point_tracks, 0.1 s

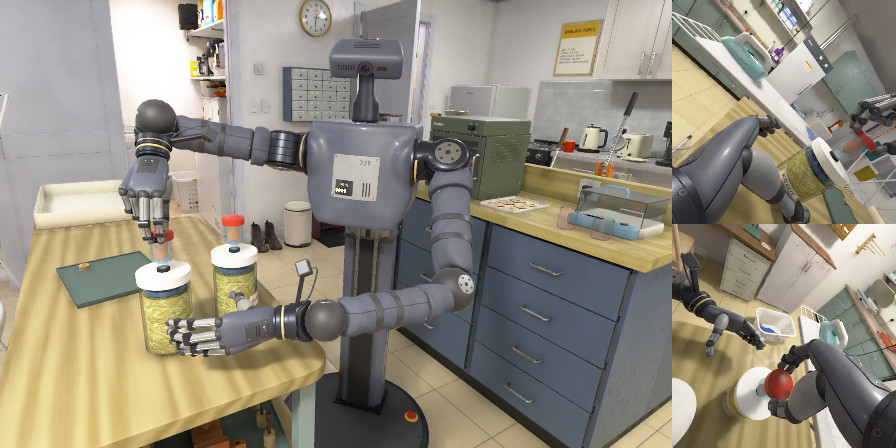R -327 13 771, -4 95 32, 12 32 -94, 45, tips 15 16 124, 24 75 125, 6 76 125, -10 43 56, -22 42 51. L -238 154 749, -82 -14 55, 57 -25 78, 96, tips 15 20 118, 21 -114 120, 3 -114 121, -13 -115 117, -29 -112 97. Base. Camera 502, 4 -95 -31
0: (152.2, 166.0, 0.733)
1: (163.6, 224.4, 0.801)
2: (154.0, 236.2, 0.740)
3: (0.015, 0.016, 0.124)
4: (0.024, 0.075, 0.125)
5: (0.006, 0.076, 0.125)
6: (-0.010, 0.043, 0.056)
7: (-0.022, 0.042, 0.051)
10: (250.2, 326.7, 0.683)
11: (227.8, 295.6, 0.795)
12: (175.1, 322.4, 0.704)
13: (0.015, 0.020, 0.118)
14: (0.021, -0.114, 0.120)
15: (0.003, -0.114, 0.121)
16: (-0.013, -0.115, 0.117)
17: (-0.029, -0.112, 0.097)
base: (0.000, 0.000, 0.000)

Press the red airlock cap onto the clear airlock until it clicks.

0: (152.0, 165.0, 0.732)
1: (164.4, 222.3, 0.808)
2: (152.5, 236.8, 0.732)
3: (0.015, 0.005, 0.123)
4: (0.024, 0.086, 0.125)
5: (0.006, 0.088, 0.125)
6: (-0.010, 0.042, 0.058)
7: (-0.021, 0.041, 0.051)
10: (250.1, 326.8, 0.683)
11: (227.7, 295.7, 0.795)
12: (175.0, 322.4, 0.704)
13: (0.015, 0.021, 0.118)
14: (0.021, -0.114, 0.119)
15: (0.003, -0.114, 0.122)
16: (-0.013, -0.114, 0.117)
17: (-0.029, -0.113, 0.096)
